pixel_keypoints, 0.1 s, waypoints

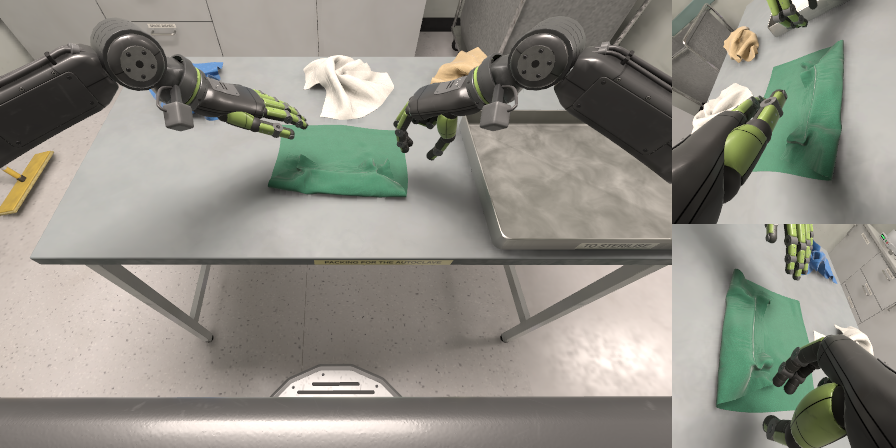R 145 -132 566, -1 52 86, -86 -44 26, 30, tips 15 24 125, 23 69 125, 6 69 125, -10 40 66, -21 39 59. L -144 -130 569, 0 53 85, -87 43 -26, 27, tips 58 -103 74, 27 -142 98, 4 -149 106, -18 -143 100, -42 -118 90. Base. Head 0 58. Camera 1324, 0 -53 -85

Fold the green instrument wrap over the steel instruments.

R601296500596395499568377501t540524492i503535497m500523504r500498514l501498505 L399298500403396499430380501t498499501i500499499m500495495r500499499l502495495 B501500500 E499498
